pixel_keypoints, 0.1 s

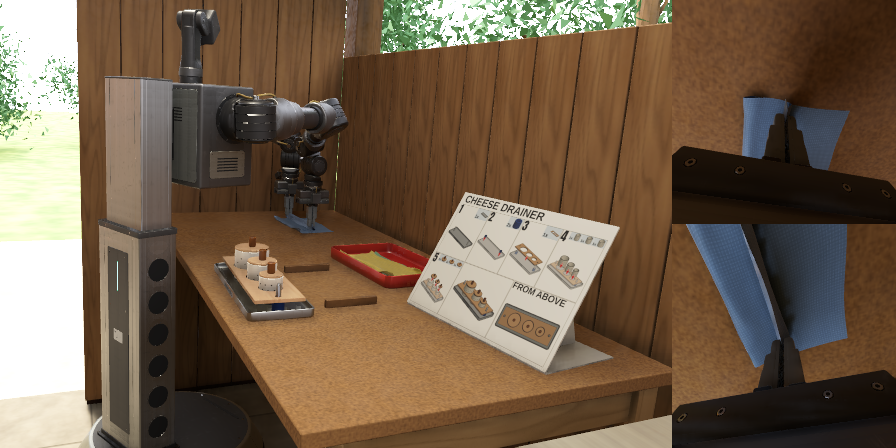R -89 -4 2195, -6 98 20, 92 -2 39, 3. L -185 -47 2384, -6 98 19, 92 -2 39, 2. Base. Camera 458, 6 -98 -19

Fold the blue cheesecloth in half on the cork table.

R476448500469497499479497501 L453435500456480501448481499
